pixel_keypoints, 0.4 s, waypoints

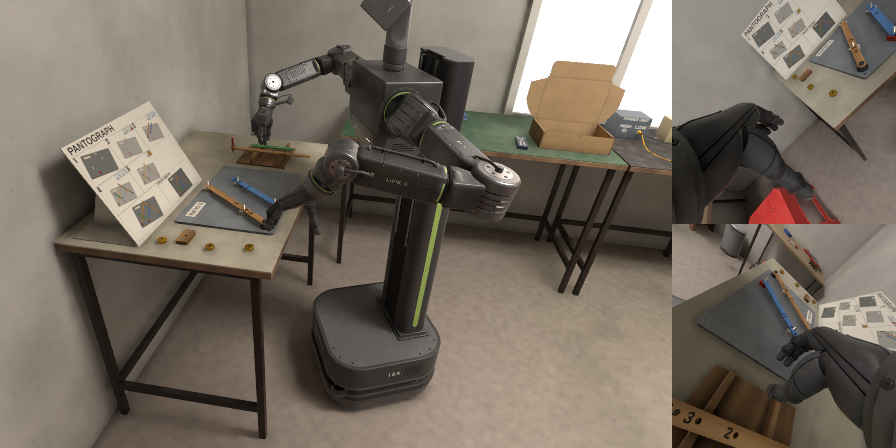R -259 -309 1613, -6 85 52, -24 49 -84, 34, tips 12 16 105, 20 62 105, 5 63 105, -8 34 56, -18 33 50. L -89 6 950, -6 85 52, 97 18 -18, 81, tips 13 10 103, 18 -89 104, 3 -90 105, -11 -90 102, -24 -88 86. Base. Camera 699, 6 -85 -52

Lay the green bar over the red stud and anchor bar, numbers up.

R436316565439360559436365566t500500500r500500500l500500500 L459428500 B500500500
